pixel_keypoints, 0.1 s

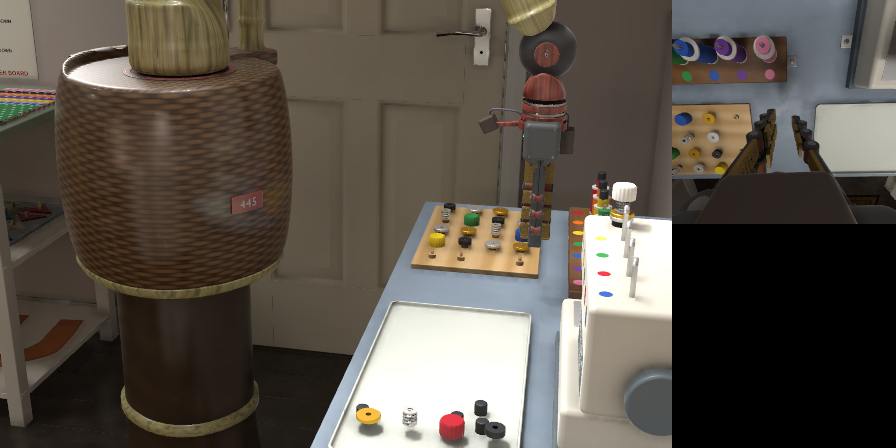R 308 10 1419, 1 94 34, -21 34 -92, 25. Base. Camera 608, -1 -94 -34

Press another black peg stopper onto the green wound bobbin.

R690418467685526468684541467 B500500500
